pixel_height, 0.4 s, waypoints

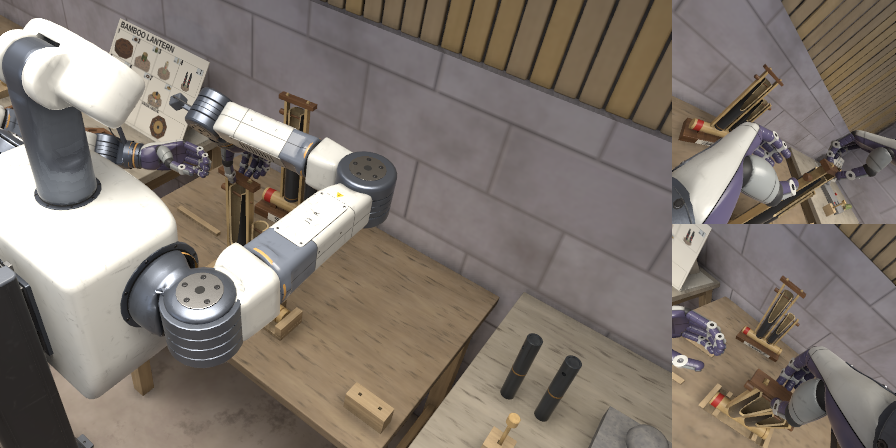R -132 750 1016, -5 100 -1, 56 3 83, 17, tips 16 30 124, 21 62 125, 3 62 124, -13 72 122, -28 74 109. L -236 798 1095, 78 4 -62, -62 -1 -78, 30, tips 15 -24 125, 21 -69 125, 3 -69 125, -12 -69 122, -28 -72 110. Base. Camera 1133, 7 65 76, 99 -10 0

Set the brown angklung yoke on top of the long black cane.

R238174381500500500505t500496500i500503500m500504500r500504500l500504500 L196166334500500500532t500516500i500483500m501484500r500483500l501484500 B500500500
